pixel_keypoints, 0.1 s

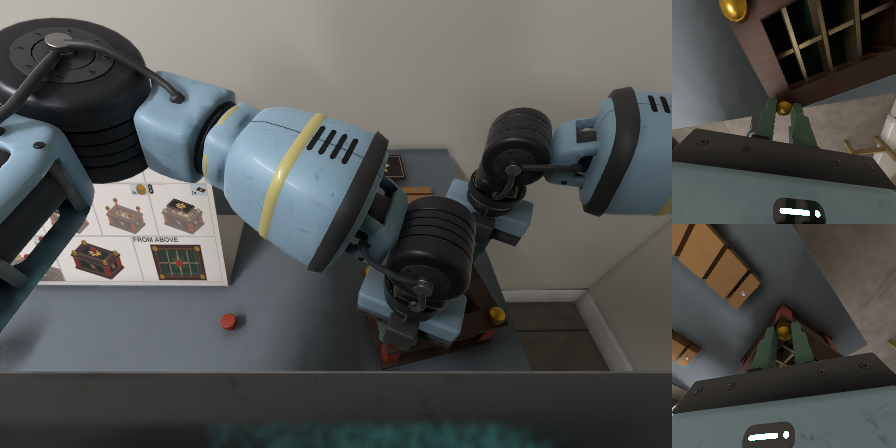R 213 44 543, 0 64 77, 88 36 -30, 21. L 84 155 450, -1 64 77, 92 31 -25, 21. Base. Head 0 50. Camera 541, 0 -64 -77

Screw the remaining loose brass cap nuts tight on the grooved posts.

R652463500617533497635544502 L575604499570676498549656502 B500500500 E501500
